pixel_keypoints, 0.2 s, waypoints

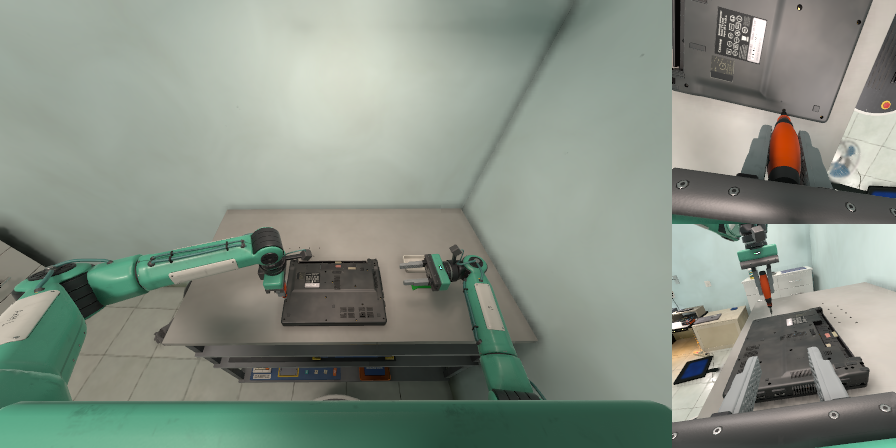R 227 163 733, -99 9 8, -1 -72 69, 50. L -168 198 695, 0 69 72, 7 72 -69, 26. Base. Head 0 46. Camera 759, 0 -69 -72

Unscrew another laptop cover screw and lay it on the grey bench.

R605569500 L437560498444597512446589485 B500500500 E503500
